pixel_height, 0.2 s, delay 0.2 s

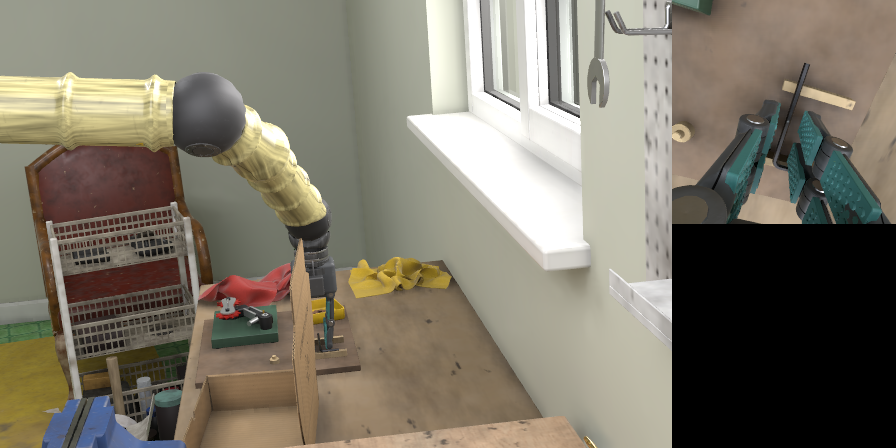R -90 677 1797, 0 100 -1, 100 0 7, 20. Base. Camera 720, -2 25 97, 100 9 0

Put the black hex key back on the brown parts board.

R304299119500500500580 B500500500
